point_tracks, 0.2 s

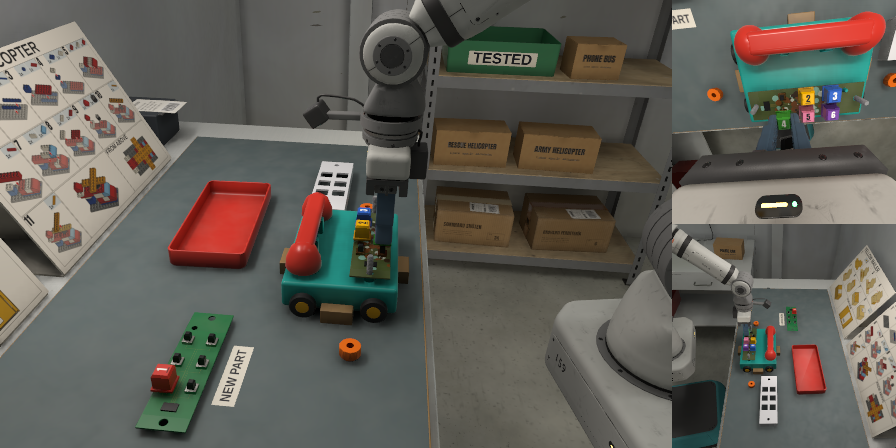R 61 6 717, -1 87 49, 10 -49 87, 18. Camera 464, 2 -87 -49
0: (388.7, 138.1, 0.658)
1: (382.6, 235.4, 0.700)
2: (383.4, 220.4, 0.733)

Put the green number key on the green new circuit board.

0: (388.8, 138.0, 0.658)
1: (382.9, 233.8, 0.703)
2: (383.5, 221.8, 0.730)
